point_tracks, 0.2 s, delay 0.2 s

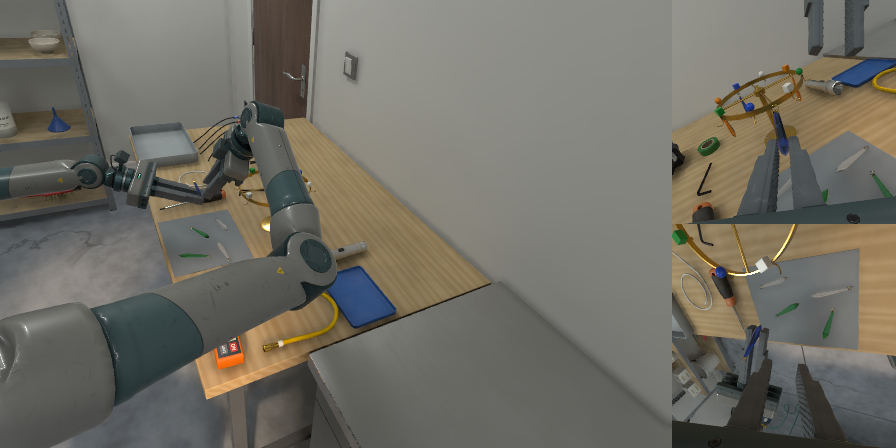R -307 -89 982, -62 45 65, 7 85 -53, 30. L -369 -73 1097, 90 22 38, 10 74 -66, 13. Base. Camera 726, 10 -81 -58
0: (230.3, 159.0, 0.904)
1: (208.8, 178.1, 0.995)
2: (206.7, 194.7, 0.968)
10: (150.5, 184.7, 1.051)
11: (197.4, 200.2, 1.086)
12: (198.9, 191.7, 1.108)
base: (0.000, 0.000, 0.000)

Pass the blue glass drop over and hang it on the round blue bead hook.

0: (237.1, 159.6, 0.834)
1: (225.9, 180.6, 0.941)
2: (224.1, 198.9, 0.917)
10: (176.2, 174.0, 1.094)
11: (217.6, 195.7, 1.134)
12: (218.6, 189.5, 1.159)
